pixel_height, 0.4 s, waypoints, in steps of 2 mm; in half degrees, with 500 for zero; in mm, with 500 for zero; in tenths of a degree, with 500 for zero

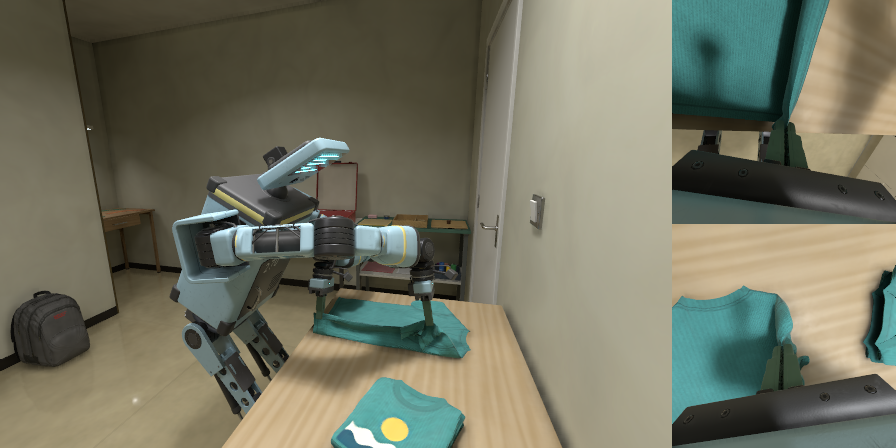R 263 470 846, 12 97 -23, -34 -18 -92, 2. L -64 503 956, -10 96 -28, -30 -29 -91, 3. Base. Camera 1346, 0 20 98, 100 2 0

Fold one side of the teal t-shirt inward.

R428319438500500500501 L319314422499500501499 B500500500
